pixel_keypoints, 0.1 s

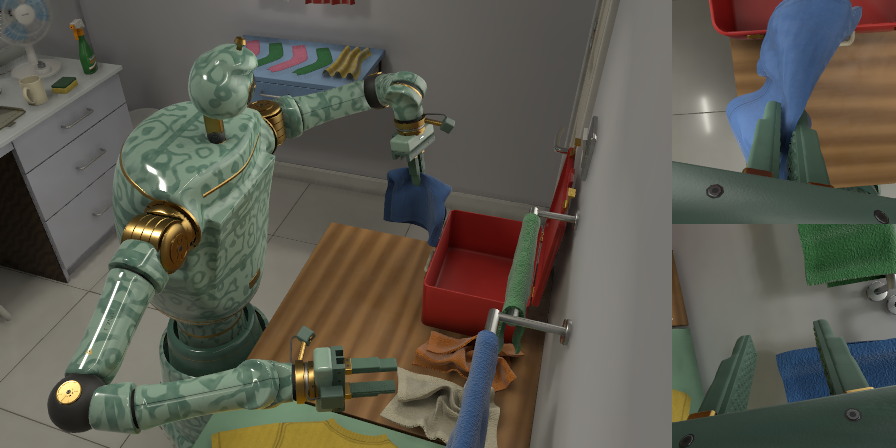R 86 249 988, 100 -5 6, -1 -79 -61, 46. L 190 -105 1397, 20 84 50, -60 51 -62, 7. Base. Camera 1026, -4 -79 -61

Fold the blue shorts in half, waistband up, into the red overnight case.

R478732500 L583351515589424517593418514 B500500500
